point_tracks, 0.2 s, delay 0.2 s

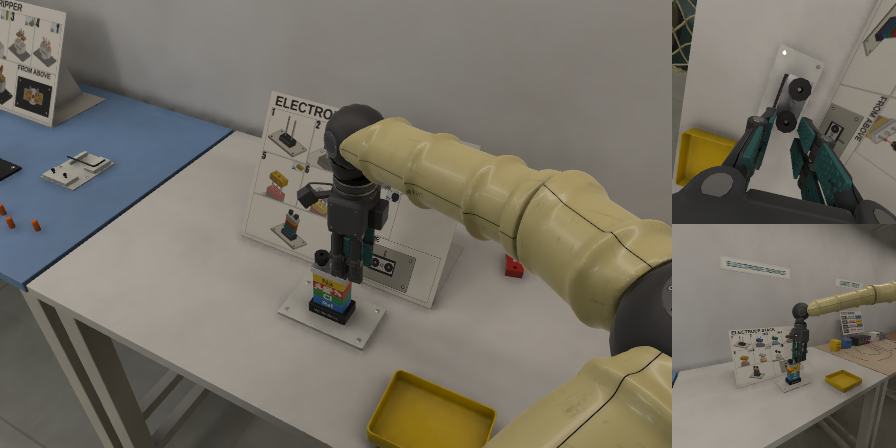R 26 61 868, -1 77 64, 41 -58 70, 30. Base. Camera 744, 1 -77 -64
0: (353.4, 201.6, 0.791)
1: (345.1, 270.8, 0.850)
2: (357.3, 251.0, 0.885)
base: (0.000, 0.000, 0.000)

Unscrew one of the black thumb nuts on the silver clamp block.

0: (347.5, 205.1, 0.784)
1: (330.9, 267.7, 0.855)
2: (360.7, 260.9, 0.867)
